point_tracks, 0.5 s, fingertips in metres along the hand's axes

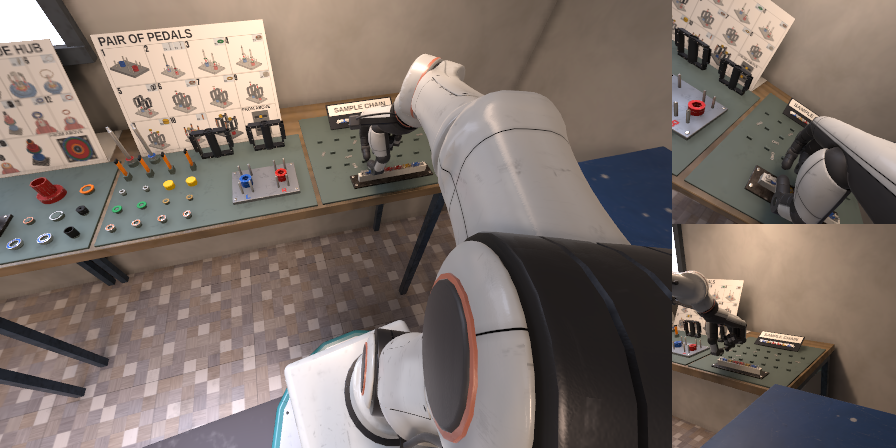R 85 -151 708, -5 60 80, -21 -79 58, 1, tips 24 50 154, 26 84 157, 9 61 105, -14 58 92, -30 55 84. Base. Camera 510, -1 -62 -78
0: (376.6, 120.7, 0.612)
1: (369.8, 166.0, 0.702)
2: (367.5, 160.4, 0.714)
3 thumb: (0.024, 0.050, 0.154)
4 index: (0.026, 0.084, 0.157)
5 middle: (0.009, 0.061, 0.105)
6 ring: (-0.014, 0.058, 0.092)
7 little: (-0.030, 0.055, 0.084)
base: (0.000, 0.000, 0.000)

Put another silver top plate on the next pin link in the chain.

0: (372.9, 116.1, 0.625)
1: (367.1, 161.3, 0.714)
2: (364.2, 155.8, 0.727)
3 thumb: (0.024, 0.049, 0.154)
4 index: (0.025, 0.085, 0.157)
5 middle: (0.009, 0.061, 0.106)
6 ring: (-0.014, 0.057, 0.094)
